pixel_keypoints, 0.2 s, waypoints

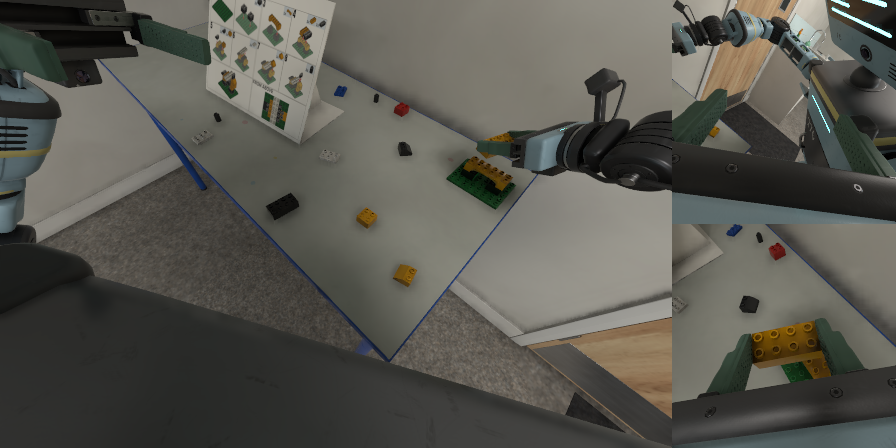R 315 -160 481, -32 -36 88, 92 -33 20, 62. L -155 -132 192, 91 38 -16, -37 56 -74, 110. Base. Camera 452, 0 -54 -84

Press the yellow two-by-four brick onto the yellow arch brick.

R747383476654386477682368480 L191186500 B500500500
